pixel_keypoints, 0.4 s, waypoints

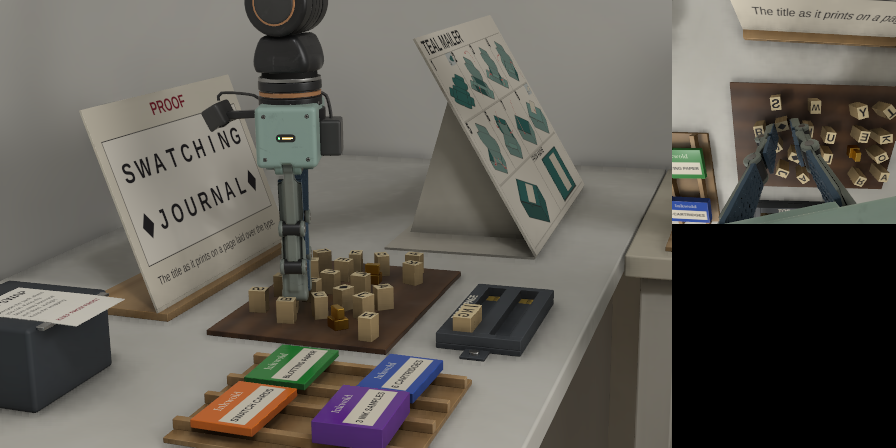R -41 54 1164, 3 97 24, 8 -24 97, 22. Camera 377, -3 -97 -24

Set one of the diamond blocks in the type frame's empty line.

R456407500459583505461570496
